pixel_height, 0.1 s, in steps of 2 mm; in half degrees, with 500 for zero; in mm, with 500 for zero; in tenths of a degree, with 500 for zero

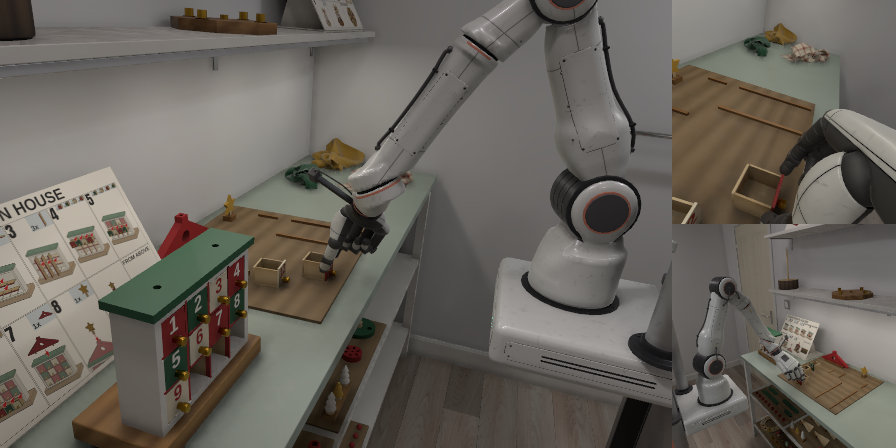R 25 507 1038, -35 93 12, 32 0 95, 33, tips 21 28 176, 22 104 178, 9 61 105, -14 57 94, -30 55 85. Base. Camera 1427, 3 38 92, 100 -7 0

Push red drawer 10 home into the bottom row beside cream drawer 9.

R329256459500500500501t500500500i500500500m500500500r500500500l500501499 B500500500
